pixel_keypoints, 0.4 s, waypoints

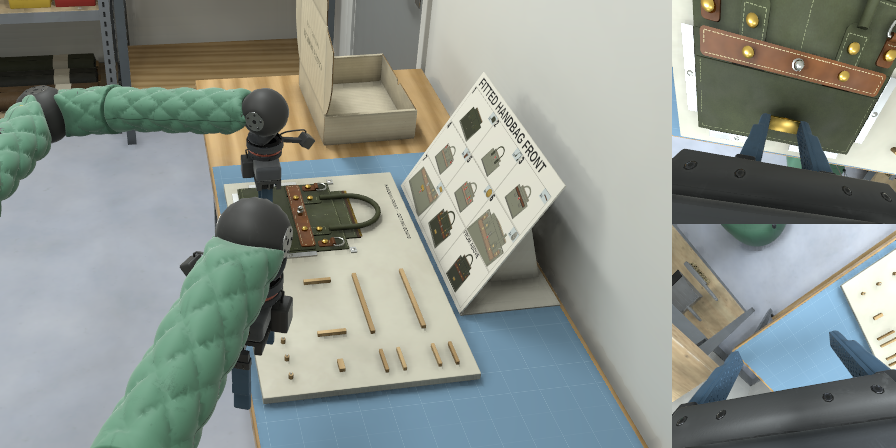R -104 182 1208, -4 81 58, 18 -56 81, 110. L -139 -35 1845, -4 82 58, 19 57 -80, 35. Base. Camera 1101, 4 -81 -58

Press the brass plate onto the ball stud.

R418602500405764500431660500 L429403505430490507427471503 B500500500
